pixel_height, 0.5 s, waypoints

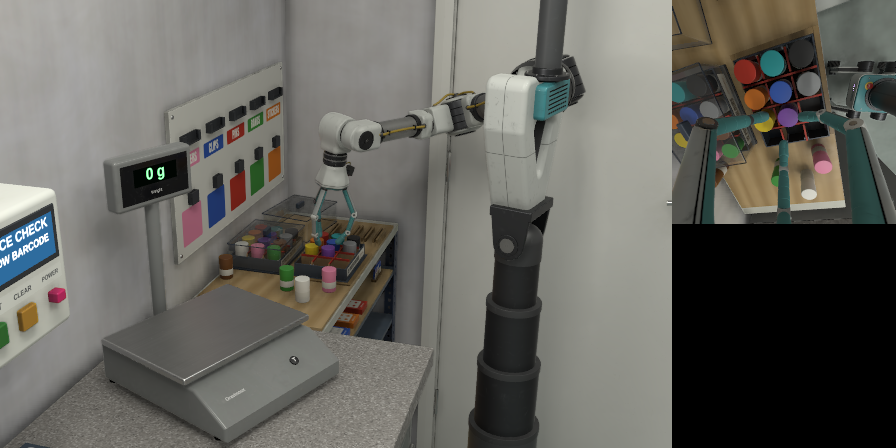R -24 780 2002, -11 99 0, 46 5 -89, 50, tips 0 -33 199, 27 15 199, -26 15 199. Base. Camera 878, 0 35 94, 100 0 0

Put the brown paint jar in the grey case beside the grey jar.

R243241104505516519506t500498500i502501500m497503500 B500500500
